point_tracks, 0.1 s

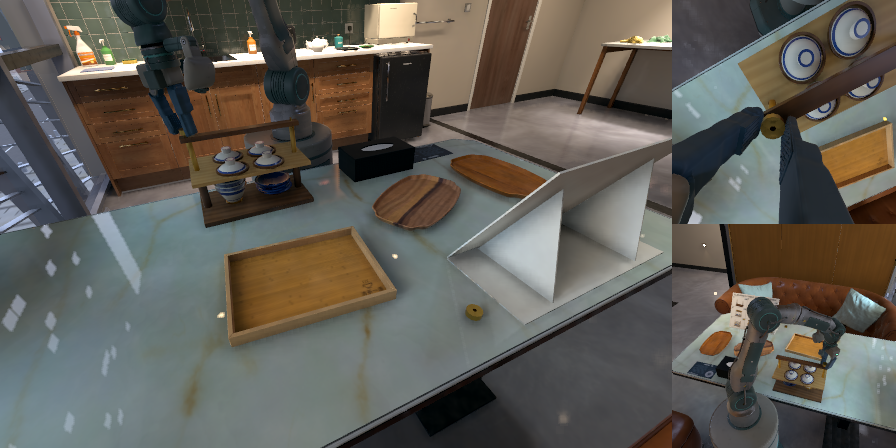R -352 -225 736, 13 83 54, 93 8 -36, 26. Base. Camera 1187, -3 -83 -56
0: (166.2, 74.2, 0.672)
1: (180.4, 129.3, 0.745)
2: (195.1, 128.7, 0.728)
base: (0.000, 0.000, 0.000)

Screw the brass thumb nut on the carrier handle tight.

0: (166.9, 74.2, 0.674)
1: (184.6, 129.2, 0.741)
2: (187.4, 130.1, 0.727)
